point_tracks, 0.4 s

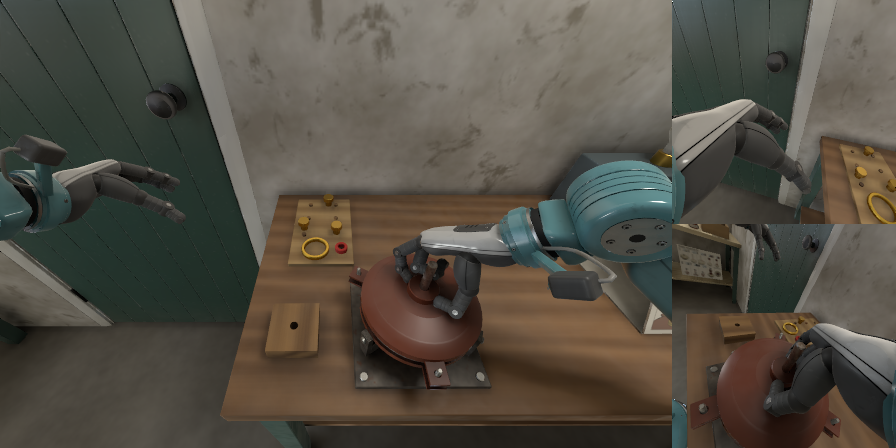R 119 99 364, -27 84 48, -65 -52 55, 23, tips 17 20 107, 17 72 108, 7 45 63. L -265 -41 413, 61 23 76, 52 60 -61, 83, tips 15 3 124, 23 -94 127, 6 -97 125. Base. Head 0 43. Camera 415, 0 -73 -68
0: (461.4, 222.3, 0.307)
1: (432.1, 303.8, 0.352)
2: (406.6, 283.1, 0.376)
3: (0.017, 0.020, 0.107)
4: (0.017, 0.072, 0.108)
5: (0.007, 0.045, 0.063)
10: (66.0, 168.5, 0.323)
11: (175.2, 216.5, 0.382)
12: (166.7, 181.8, 0.445)
13: (0.015, 0.003, 0.124)
14: (0.023, -0.094, 0.127)
15: (0.006, -0.097, 0.125)
base: (0.000, 0.000, 0.000)
head: (-0.002, 0.750)

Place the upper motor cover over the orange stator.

0: (471.6, 207.5, 0.297)
1: (441.8, 294.6, 0.341)
2: (411.4, 271.0, 0.369)
3: (0.016, 0.015, 0.108)
4: (0.016, 0.078, 0.108)
5: (0.007, 0.044, 0.065)
10: (132.5, 159.1, 0.357)
11: (209.9, 216.3, 0.420)
12: (209.1, 186.6, 0.470)
13: (0.015, -0.008, 0.124)
14: (0.024, -0.080, 0.126)
15: (0.006, -0.078, 0.125)
head: (-0.003, 0.748)
